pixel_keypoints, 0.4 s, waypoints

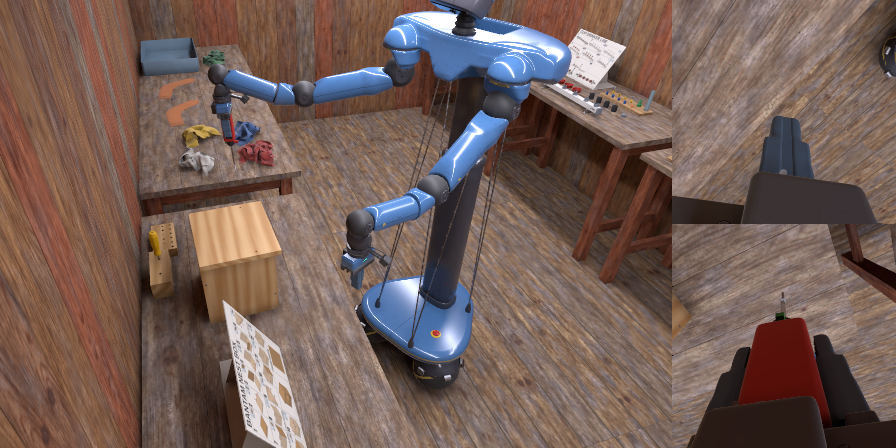R -420 -364 1950, 4 80 60, -7 -60 80, 46. L 61 177 1486, -1 80 59, 68 -43 59, 0. Base. Camera 1300, 2 -80 -60

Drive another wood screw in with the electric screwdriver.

R385328424390379429390369425 L521541500522585500517590500 B500500500
